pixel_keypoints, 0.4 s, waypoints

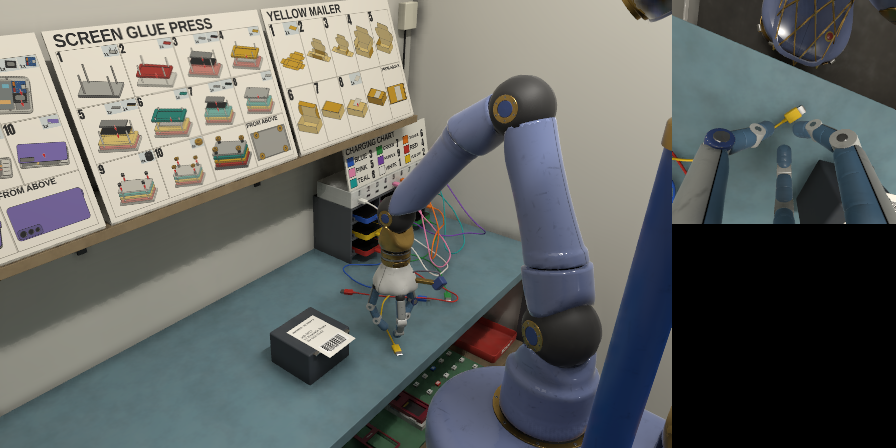R 122 213 1159, 2 93 37, -77 25 -59, 25, tips 0 -21 146, 17 10 146, -17 10 146. Base. Camera 759, 0 -89 -45

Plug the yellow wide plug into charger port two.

R562601491566667498552680497t500500500i500500500m500500500
